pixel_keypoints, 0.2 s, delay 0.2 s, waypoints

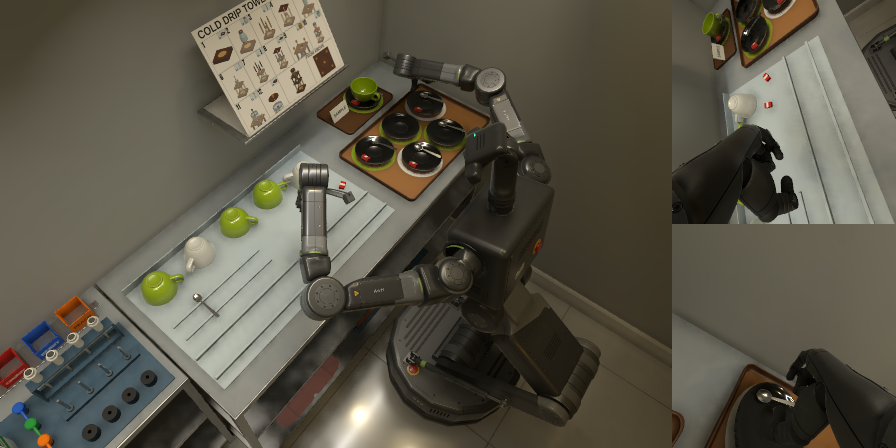R 331 -538 1851, 16 44 88, 71 -67 21, 24, tips 17 20 106, 16 74 107, 6 44 74, -10 40 66, -21 39 59. L -83 -1 1384, -32 81 50, -20 45 -87, 13, tips 17 -27 107, 17 -67 108, 6 -43 74, -10 -40 66, -21 -39 60. Base. Camera 1284, 0 -58 -81

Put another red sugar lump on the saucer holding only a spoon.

R572277472567319471576305475t500500500i500500500m499500501r500499500l500499500 L483446501468503498472493504t500500499i500500500m499500500r500500500l500500500 B500500500
